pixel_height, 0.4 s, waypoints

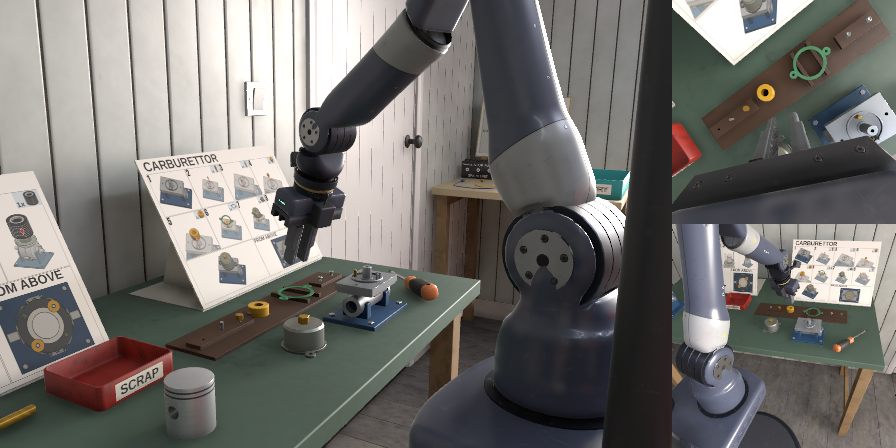R -65 260 981, -24 94 26, 75 0 66, 18. Base. Camera 382, 0 21 98, 100 0 0

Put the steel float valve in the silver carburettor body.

R221297066497523499500 B500500500
